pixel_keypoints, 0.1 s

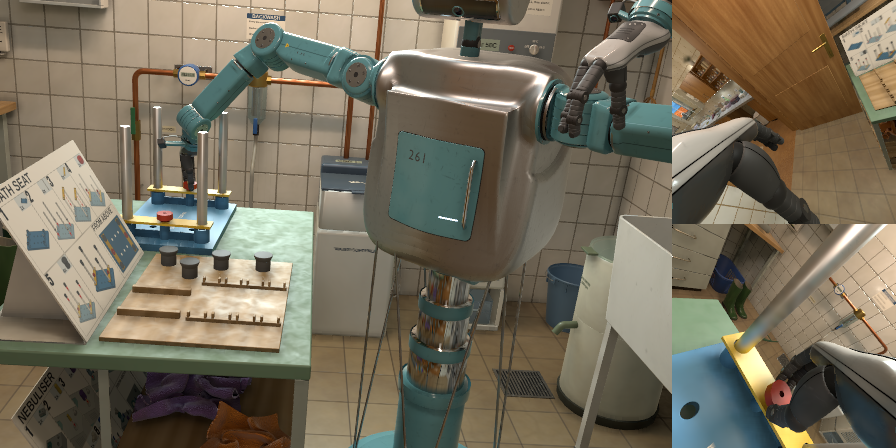R -410 -113 1846, -1 94 35, -28 -34 90, 29, tips 13 24 124, 22 69 125, 4 68 124. L 349 -136 888, -8 94 32, 81 -13 57, 96, tips 15 12 123, 21 -106 124, 4 -106 125. Base. Camera 610, 8 -94 -33

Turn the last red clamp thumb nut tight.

R352377501354442504353438497t506528491i499483495m500492498 L775211500
